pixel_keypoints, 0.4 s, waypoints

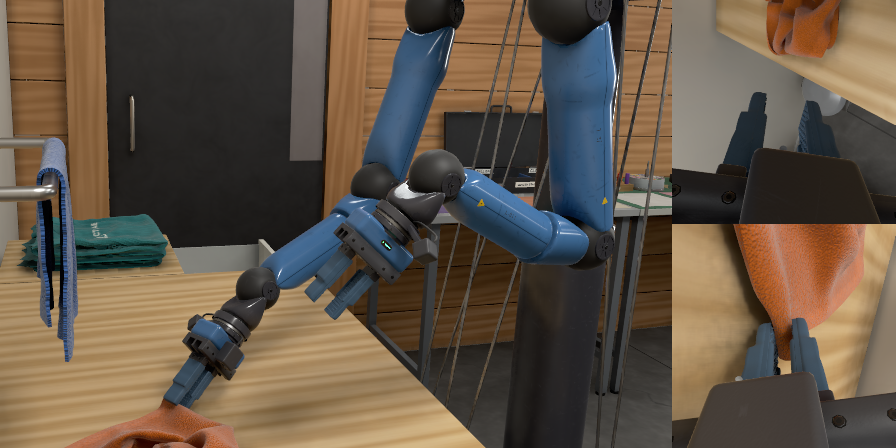R -247 275 1203, -52 74 -43, -37 -65 -67, 15. L -14 101 1025, -67 74 -5, 66 63 40, 29. Base. Camera 1384, 4 -97 -23

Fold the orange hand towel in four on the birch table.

R389671502349770501340757505 L548513500 B500500500
